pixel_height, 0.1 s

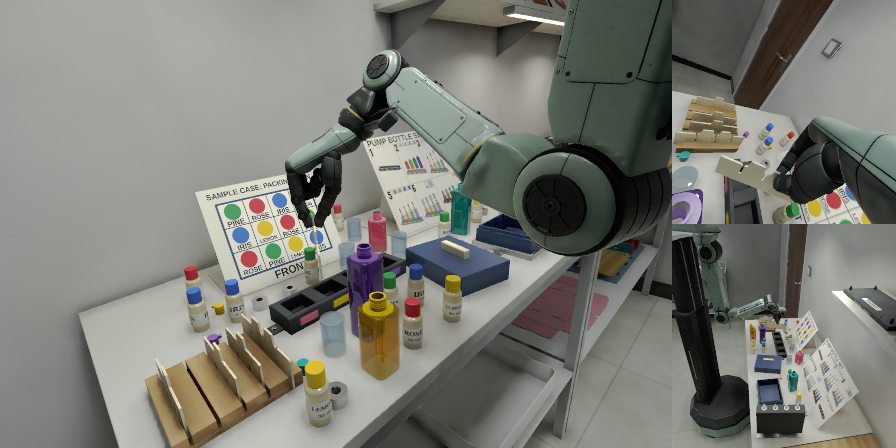R -54 195 598, -9 100 1, -100 -9 2, 0, tips 19 48 148, 22 65 150, 8 55 76, -14 52 67. Base. Camera 378, -2 33 94, 100 7 0

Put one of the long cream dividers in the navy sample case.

R335210182501512499500t501509497i501491497m500499500r500499501 B500500500
